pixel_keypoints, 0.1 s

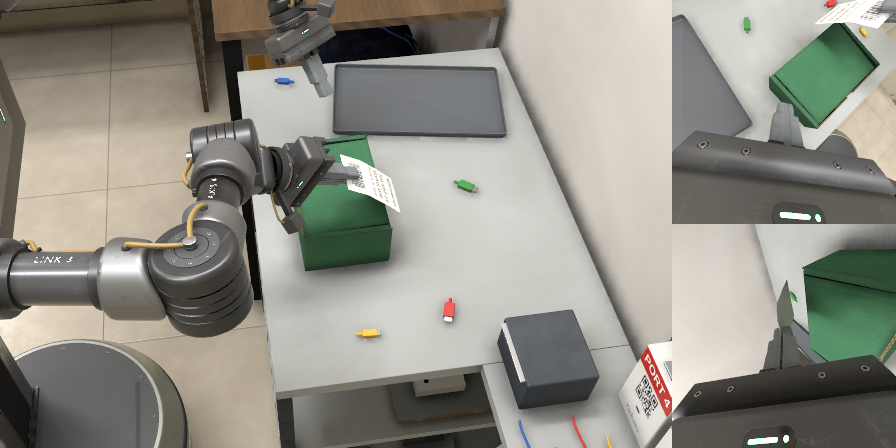R 20 -76 1270, 78 1 63, -51 60 61, 0. L -22 -235 1413, 41 83 37, -70 55 -46, 0. Base. Camera 1120, 1 -63 -78

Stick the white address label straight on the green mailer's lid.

R430390523494392523490402520 L457203500 B500500500
